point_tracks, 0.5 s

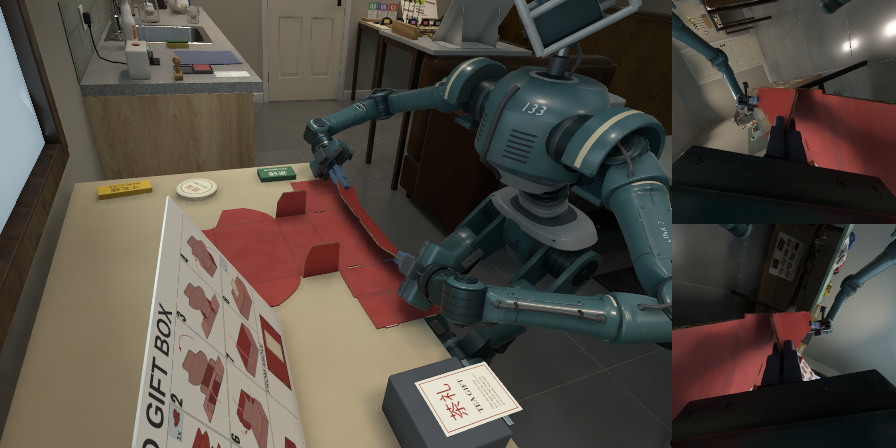R 20 -97 1054, 37 79 -50, 66 -60 -46, 3. L 131 70 813, -29 -21 93, -46 89 6, 3. Base. Camera 1334, 8 -83 -54
0: (326.0, 152.8, 1.114)
1: (339.7, 188.1, 1.059)
2: (345.5, 182.5, 1.049)
10: (432.1, 278.8, 0.701)
11: (398.4, 263.3, 0.814)
12: (403.7, 253.2, 0.813)
base: (0.000, 0.000, 0.000)

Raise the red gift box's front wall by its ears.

0: (331.0, 154.4, 1.126)
1: (345.2, 184.7, 1.055)
2: (352.2, 181.3, 1.056)
10: (440.8, 281.0, 0.709)
11: (404.6, 257.2, 0.816)
12: (413.2, 252.0, 0.819)
